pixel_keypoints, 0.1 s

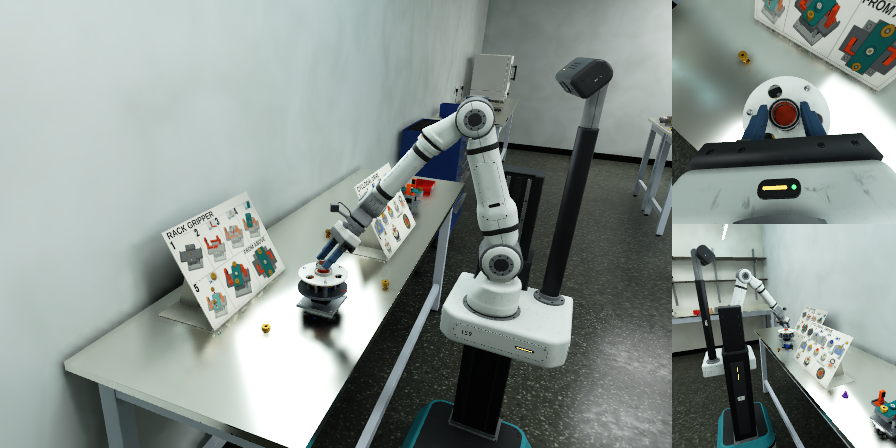R -36 110 1419, -64 76 9, -32 -37 87, 46. Base. Camera 763, 4 -93 -36

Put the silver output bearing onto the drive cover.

R513514503489566507484553500 B500500500
